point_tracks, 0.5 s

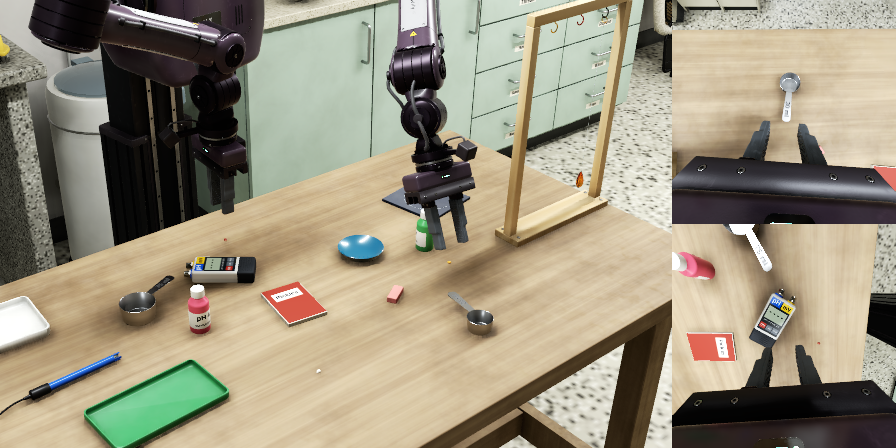R -199 -38 1642, -1 87 50, -59 -41 70, 30. L 191 25 1568, 22 97 12, -85 25 -45, 36. Base. Camera 922, 1 -87 -50
0: (217.1, 138.4, 1.582)
1: (228.1, 206.7, 1.625)
2: (213.8, 195.5, 1.660)
10: (434.5, 167.9, 1.553)
11: (436.0, 242.4, 1.555)
12: (463.0, 233.6, 1.581)
base: (0.000, 0.000, 0.000)

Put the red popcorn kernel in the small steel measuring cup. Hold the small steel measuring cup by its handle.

0: (219.3, 151.8, 1.675)
1: (233.2, 212.3, 1.729)
2: (212.5, 208.8, 1.740)
10: (436.6, 202.5, 1.570)
11: (439.1, 276.3, 1.564)
12: (466.7, 267.7, 1.588)
